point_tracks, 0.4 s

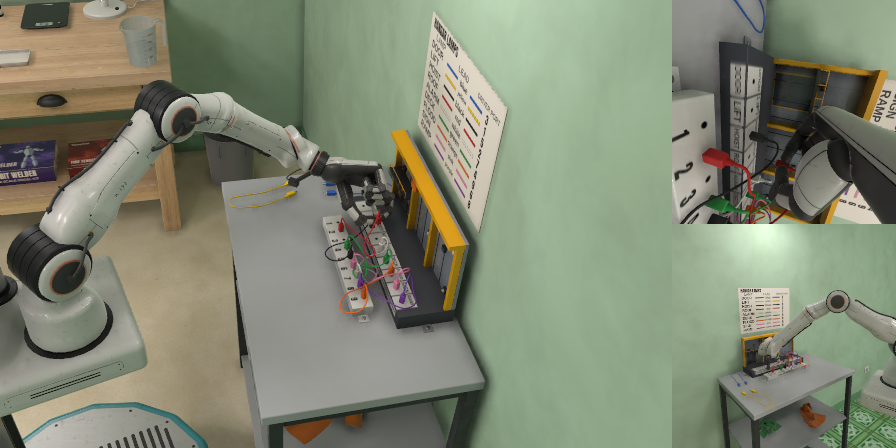R 110 -5 1749, 46 87 -20, 84 -35 40, 0, tips 27 51 154, 26 79 156, 10 64 89, -15 61 79, -32 60 72. Base. Camera 2033, 4 -76 -65
0: (357.0, 179.1, 1.773)
1: (376.4, 222.3, 1.745)
2: (383.1, 219.4, 1.753)
3: (0.027, 0.051, 0.154)
4: (0.026, 0.079, 0.156)
5: (0.010, 0.064, 0.089)
6: (-0.015, 0.061, 0.079)
7: (-0.032, 0.060, 0.072)
base: (0.000, 0.000, 0.000)

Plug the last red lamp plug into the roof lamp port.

0: (357.3, 188.8, 1.797)
1: (375.4, 231.5, 1.764)
2: (381.9, 229.1, 1.773)
3: (0.027, 0.061, 0.150)
4: (0.028, 0.069, 0.151)
6: (-0.014, 0.061, 0.079)
7: (-0.031, 0.060, 0.072)
